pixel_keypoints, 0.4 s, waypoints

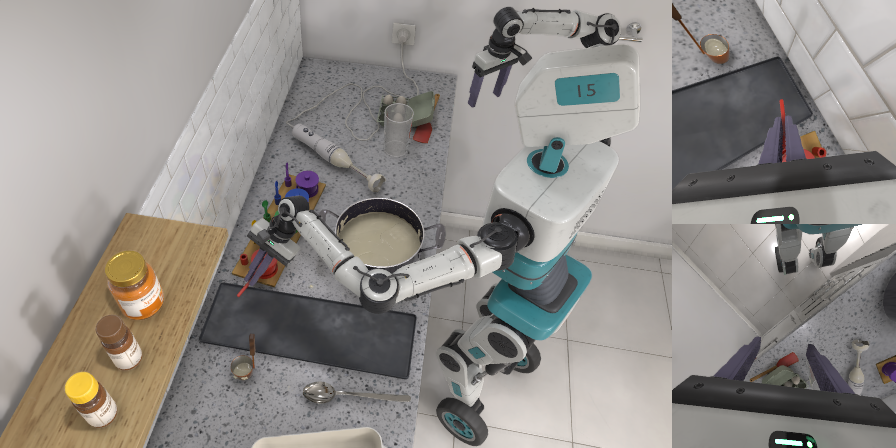R 445 -380 1764, -3 58 81, -86 39 -32, 85. L -229 148 1598, -48 72 50, -79 -60 10, 6. Base. Camera 2320, -1 -63 -77

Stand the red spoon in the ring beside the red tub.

R657261500 L427522488408564493414567498 B500500500
